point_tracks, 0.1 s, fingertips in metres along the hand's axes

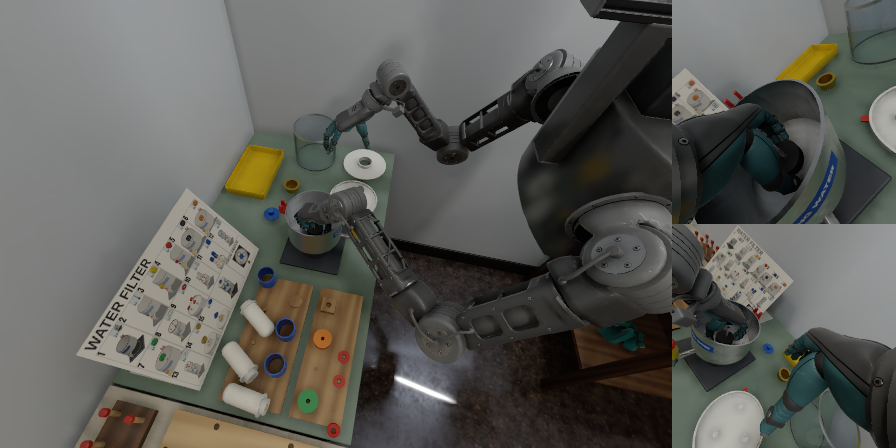R 36 -225 891, -3 57 82, -99 12 -12, 96, tips 15 -12 123, 21 106 124, 4 106 125, -13 107 122. L -63 9 927, -2 56 83, 89 38 -24, 58, tips 15 -10 124, 24 -83 125, 6 -84 125, -10 -40 66. Base. Camera 1638, 3 -57 -82
0: (350.0, 111.0, 0.793)
1: (366.3, 144.9, 0.898)
2: (327.7, 148.3, 0.884)
3 thumb: (0.015, -0.012, 0.123)
4 index: (0.021, 0.106, 0.124)
5 middle: (0.004, 0.106, 0.125)
6 ring: (-0.013, 0.107, 0.122)
10: (313.0, 201.8, 0.827)
11: (325.7, 231.0, 0.917)
12: (303.3, 221.1, 0.936)
13 thumb: (0.015, -0.010, 0.124)
14 index: (0.024, -0.083, 0.125)
15 middle: (0.006, -0.084, 0.125)
16 ring: (-0.010, -0.040, 0.066)
base: (0.000, 0.000, 0.000)

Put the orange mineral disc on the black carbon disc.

0: (350.0, 111.0, 0.793)
1: (366.2, 144.9, 0.898)
2: (327.6, 148.3, 0.884)
10: (312.7, 198.5, 0.817)
11: (325.7, 228.4, 0.907)
12: (303.0, 218.4, 0.926)
14 index: (0.024, -0.084, 0.125)
